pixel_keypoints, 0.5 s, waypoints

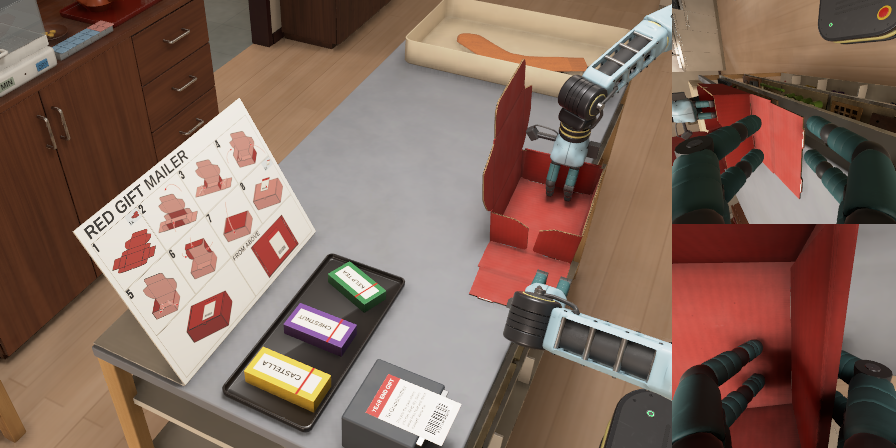R 472 -82 1495, 5 70 71, 45 -65 61, 39, tips 19 -27 131, 19 28 131, -19 28 131, -19 -27 131. L 348 137 1188, 36 2 93, -27 96 8, 40, tips 18 28 131, 19 -28 131, -19 -28 131, -19 28 131. Base. Camera 1764, -1 -77 -64

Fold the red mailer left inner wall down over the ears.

R732381505718462503726430507t500487501i500499499m500500499r500489502 L706616550705633546716580546t500500500i500501500m500500500r500500500 B500500500
